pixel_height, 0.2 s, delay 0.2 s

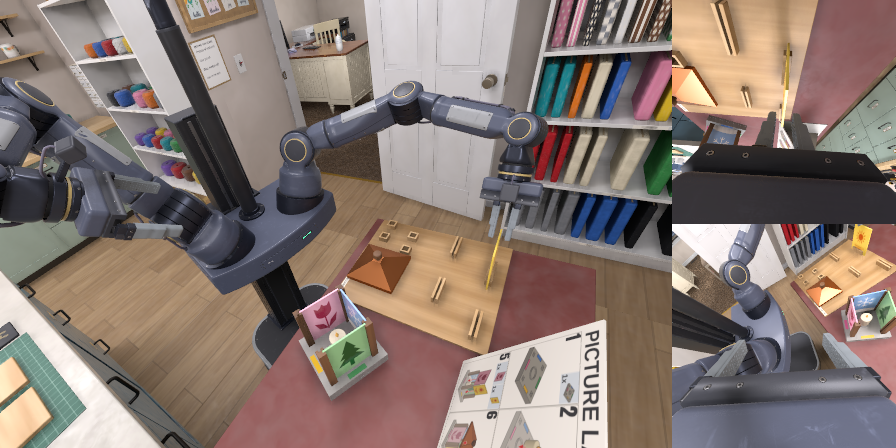R -363 261 427, 46 66 59, 54 31 -78, 110. L 282 514 506, -26 86 -43, 85 0 -52, 22. Base. Camera 663, -12 63 77, 98 18 0

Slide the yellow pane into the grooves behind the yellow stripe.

R161207402 L498237137 B500500500
